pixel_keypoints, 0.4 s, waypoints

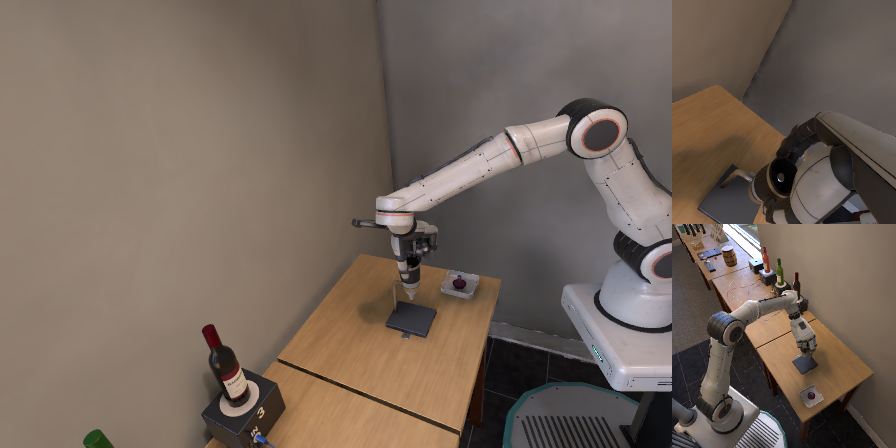R 220 123 1070, 17 87 47, 44 -49 75, 65, tips 21 23 177, 34 109 179, 8 110 178, -14 58 92, -31 56 83. Base. Camera 880, -16 -86 -48

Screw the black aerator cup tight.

R569508499579569500566550500t500500500i500500500m500500500r500500501l501500501 B500500500
